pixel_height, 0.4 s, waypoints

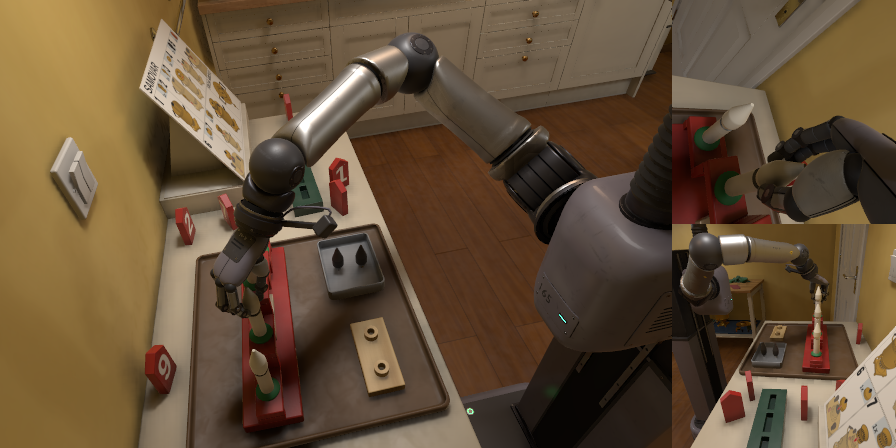R -151 487 366, 0 100 1, -69 1 -72, 16, tips 12 25 104, 20 54 105, 5 54 105, -8 34 51. Base. Camera 666, -4 68 73, 100 6 0

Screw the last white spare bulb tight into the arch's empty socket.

R251302178499619501485t502512496i499492497m500493497r500500498 B500500500
